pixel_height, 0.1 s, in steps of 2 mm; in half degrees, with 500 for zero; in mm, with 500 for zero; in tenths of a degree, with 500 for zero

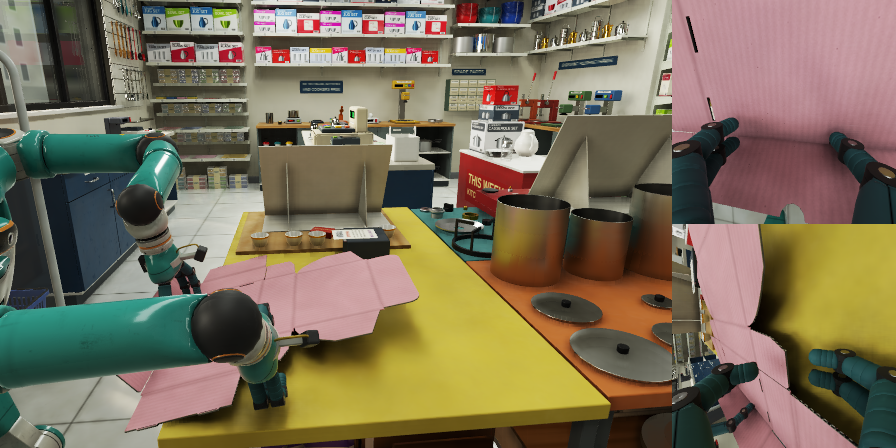R -97 385 577, 7 67 74, 15 73 -67, 48, tips 0 -33 129, 12 32 131, -12 32 131. L -303 411 785, 16 97 20, 4 20 -98, 100, tips 0 59 146, 12 -57 147, -12 -58 147. Base. Camera 1254, 0 29 96, 100 0 0

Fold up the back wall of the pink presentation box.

R271354431t500500500i500499500m500500500 L184309420501500500501t500500500i500500500m500500500
